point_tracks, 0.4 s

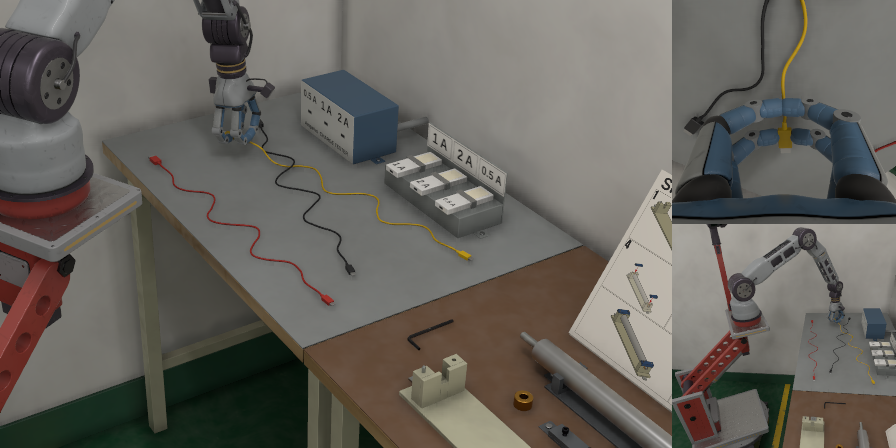R -198 -172 2313, 7 86 50, -39 49 -78, 0, tips 19 -6 130, 18 3 130, -18 14 129, -18 -13 129. Base. Camera 1096, 2 -85 -52
0: (232.7, 85.9, 2.253)
1: (241.5, 137.4, 2.321)
2: (237.1, 141.6, 2.306)
3: (0.019, -0.006, 0.130)
4: (0.018, 0.003, 0.130)
5: (-0.018, 0.014, 0.129)
6: (-0.018, -0.013, 0.129)
base: (0.000, 0.000, 0.000)

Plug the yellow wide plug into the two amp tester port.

0: (237.5, 84.7, 2.247)
1: (245.1, 136.5, 2.315)
2: (239.9, 140.6, 2.300)
3: (0.018, 0.011, 0.116)
4: (0.018, -0.025, 0.106)
5: (-0.018, -0.013, 0.110)
6: (-0.018, 0.014, 0.109)
